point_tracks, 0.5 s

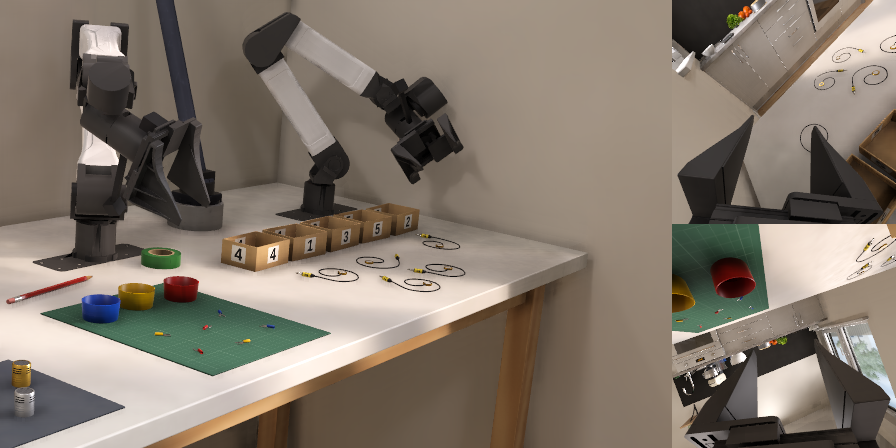R -210 -21 1595, 81 56 -17, 41 -33 85, 75. L 187 -133 2085, 42 58 -70, -81 58 -1, 75. Camera 471, 9 -97 -22
0: (122.0, 161.5, 1.615)
1: (169.7, 219.0, 1.554)
2: (204.5, 197.5, 1.635)
10: (405.4, 118.5, 2.168)
11: (414.7, 166.6, 2.084)
12: (456.2, 137.0, 2.085)

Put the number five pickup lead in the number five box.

10: (410.5, 117.9, 2.148)
11: (416.0, 171.9, 2.075)
12: (455.7, 139.0, 2.055)
